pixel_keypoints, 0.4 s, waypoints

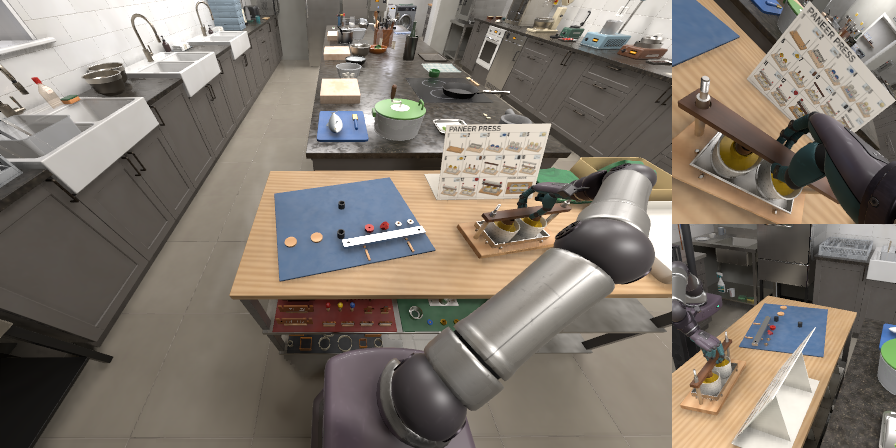R 638 -44 743, 0 66 75, -18 -74 65, 27, tips 15 26 124, 24 68 125, 7 68 125, -10 43 56, -22 42 51. Base. Head 0 48. Camera 1511, 0 -67 -74

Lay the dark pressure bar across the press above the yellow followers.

R713440513691487518684477505t501519495i499492497m500490496r500499500l501500500 B500500500
